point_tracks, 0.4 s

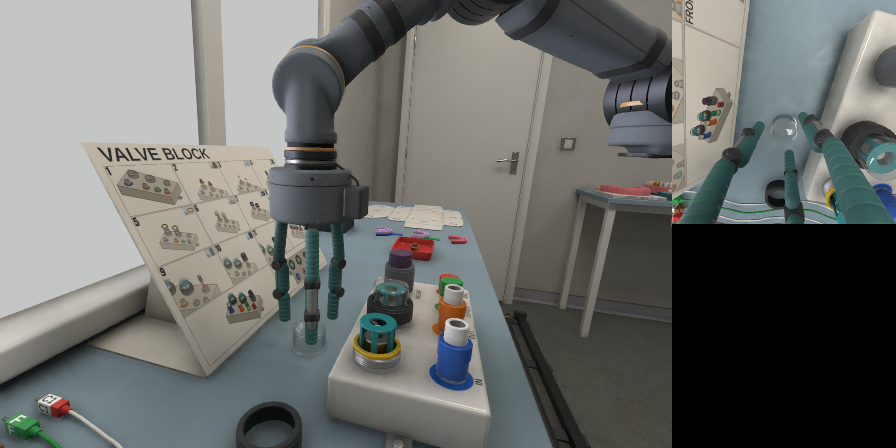R -35 125 449, -2 97 23, 79 -12 60, 61. Camera 269, 3 -97 -22
0: (309.3, 229.6, 0.422)
1: (281.9, 324.9, 0.425)
2: (332.8, 307.7, 0.473)

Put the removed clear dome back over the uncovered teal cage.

0: (309.0, 246.9, 0.428)
1: (281.8, 340.9, 0.430)
2: (332.3, 322.3, 0.479)
